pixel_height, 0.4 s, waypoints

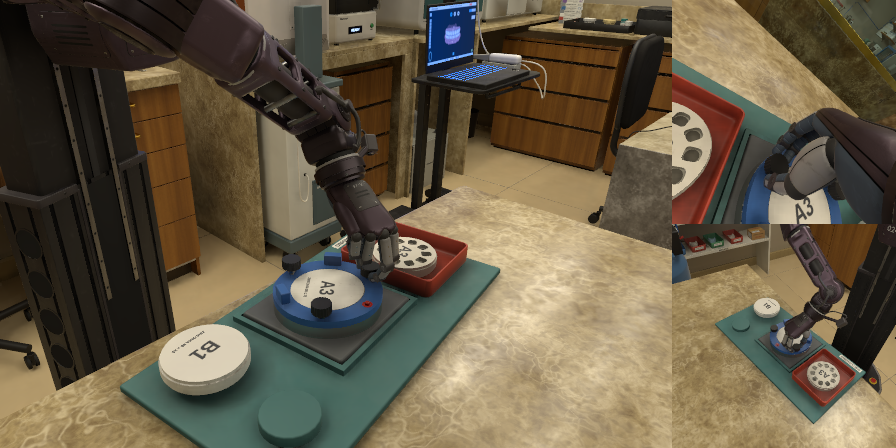R 46 363 593, -1 100 1, 60 2 -80, 19, tips 12 20 105, 20 52 105, 5 52 104, -8 35 48, -18 34 44. Base. Camera 427, 0 45 89, 100 0 0

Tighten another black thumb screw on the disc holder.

R378273064499506500484t504527490i499494498m500494497r500500500l500501499 B500500500
